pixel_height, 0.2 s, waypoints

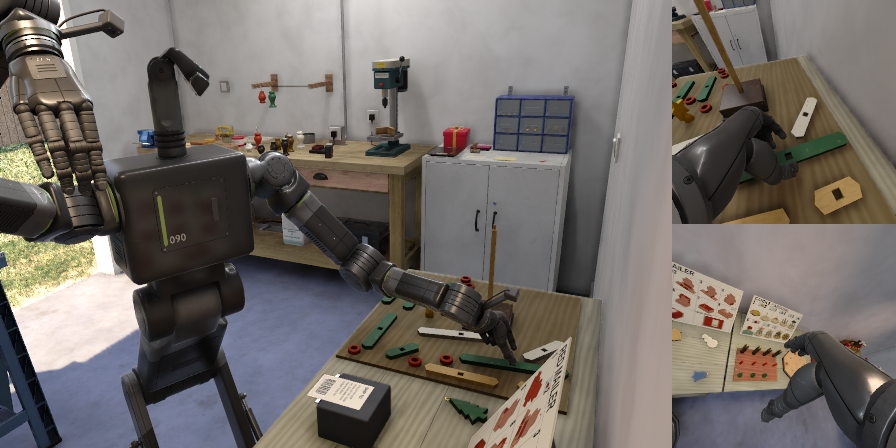R -309 137 614, 0 100 0, 60 0 -80, 96, tips 15 -12 123, 21 106 124, 4 106 125, -13 107 122, -28 104 102. L 377 688 1040, 47 87 -17, -33 0 -94, 26, tips 15 -18 124, 15 -75 126, 6 -43 74, -10 -40 66, -22 -39 60. Base. Camera 739, -1 33 94, 100 4 0

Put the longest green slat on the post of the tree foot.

R081171602 L511352047500500500501t500500500i499500500m500500501r500501500l500500500
